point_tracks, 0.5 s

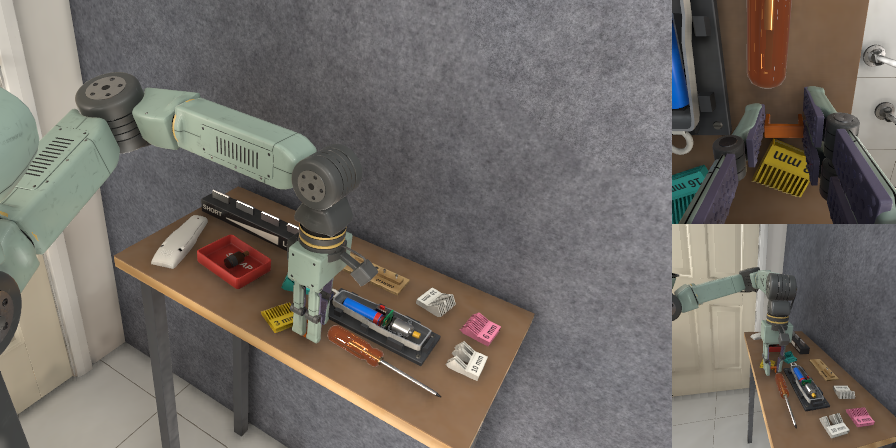R -32 144 826, -9 83 55, -54 42 -73, 27. Camera 1406, 9 -83 -55
0: (319.3, 254.9, 0.761)
1: (322.3, 310.1, 0.843)
2: (304.6, 327.4, 0.809)

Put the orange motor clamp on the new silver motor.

0: (347.3, 231.4, 0.741)
1: (346.1, 291.7, 0.821)
2: (332.1, 305.6, 0.792)
